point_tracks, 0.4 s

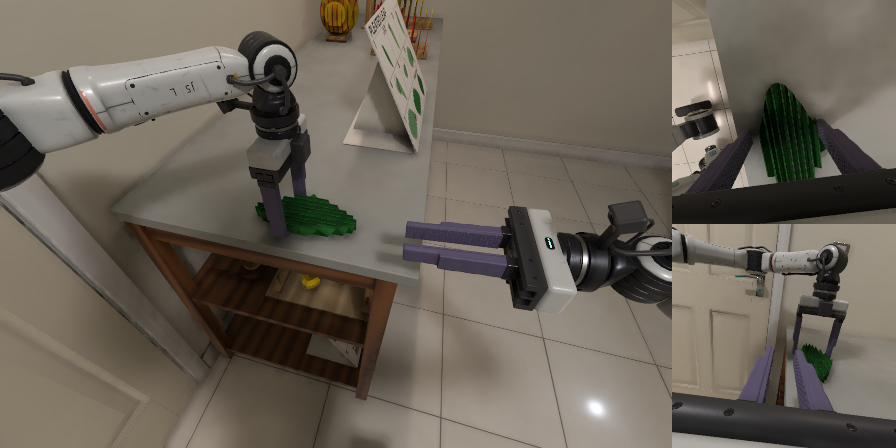R 104 23 396, -96 -11 25, 26 -69 68, 30. L -87 -26 562, 0 70 72, 26 -69 67, 97. Base. Head 10 46. Camera 407, 0 -70 -72
0: (511.8, 252.2, 0.366)
1: (411.1, 254.2, 0.380)
2: (414.0, 227.2, 0.413)
10: (281.0, 155.3, 0.476)
11: (299.8, 190.6, 0.601)
12: (277.6, 231.3, 0.523)
base: (0.000, 0.000, 0.000)
head: (0.170, 0.799)

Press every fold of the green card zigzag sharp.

10: (280.7, 153.6, 0.473)
11: (301.2, 186.6, 0.605)
12: (275.1, 234.0, 0.513)
